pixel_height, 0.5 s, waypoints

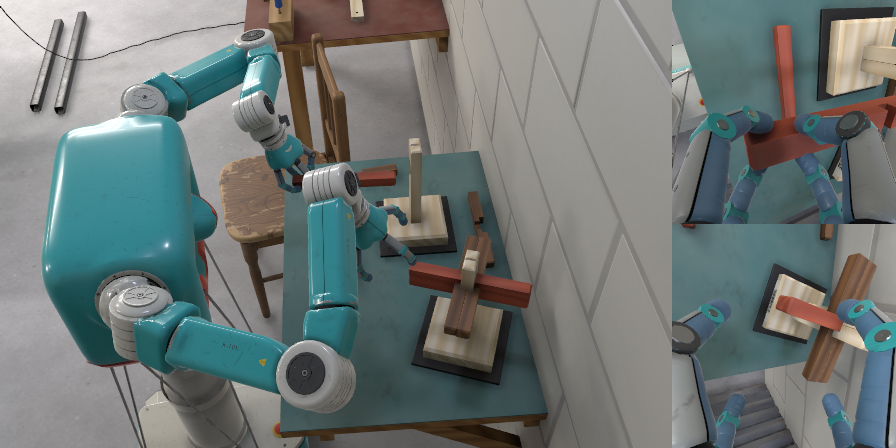R 13 943 795, 38 91 17, 73 -18 -66, 105, tips 0 -59 123, 59 0 124, 0 59 123, -59 0 123. L -154 1054 1099, 38 93 -1, 68 -27 68, 30, tips 0 21 122, 21 0 122, 0 -23 122, -23 0 122. Base. Camera 1252, -6 74 67, 100 8 0

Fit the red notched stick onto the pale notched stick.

R384247309500500500501t500501500i500500500m500500500r500500500 L312176193500494500485t500473482i462499471m501539470r539499470 B500500500
